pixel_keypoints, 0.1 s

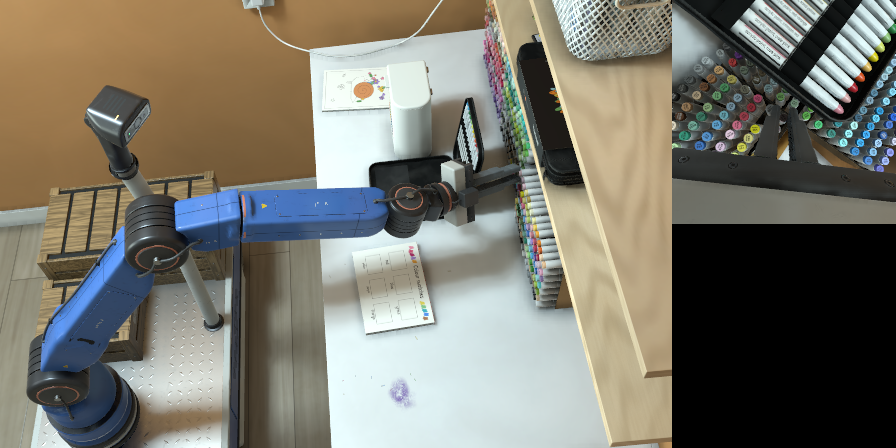R 377 -107 1732, 88 -30 37, -12 -89 -44, 13. Camera 1544, -10 -58 -81

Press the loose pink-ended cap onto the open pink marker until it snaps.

R634446500680431499679414500
